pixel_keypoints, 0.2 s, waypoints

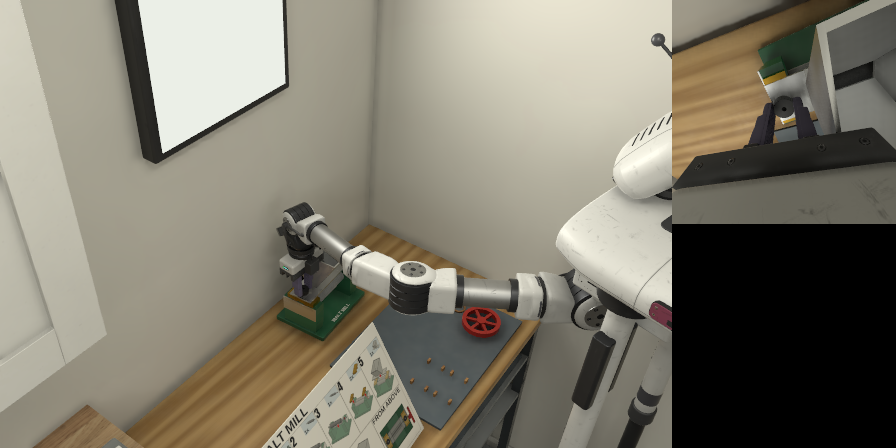R -83 161 1884, 1 77 63, 65 -49 58, 26. Base. Camera 1432, 1 -79 -62

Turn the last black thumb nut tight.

R465540500458602498475583502 B500500500
